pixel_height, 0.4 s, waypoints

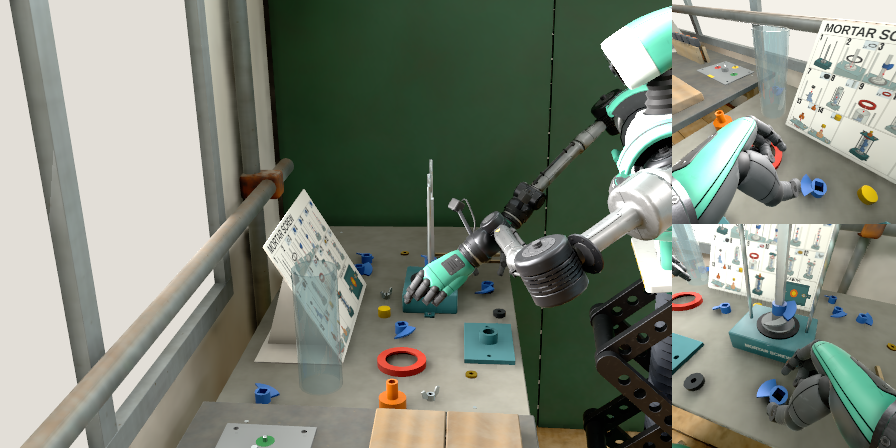R 345 740 1782, -8 86 -50, -99 0 16, 27, tips 16 18 124, 15 76 126, 6 43 75, -10 40 66, -21 39 60. L 143 674 1507, -42 79 44, 72 0 69, 27, tips 15 -18 124, 15 -76 125, 6 -44 74, -10 -40 66, -21 -39 60. Base. Camera 795, -2 32 95, 100 5 0

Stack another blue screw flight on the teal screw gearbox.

R487282020500502500499t500501500i500500500m500500500r500500500l500500500 L417294120500500500501t500500500i500500500m500500500r500500500l500500500
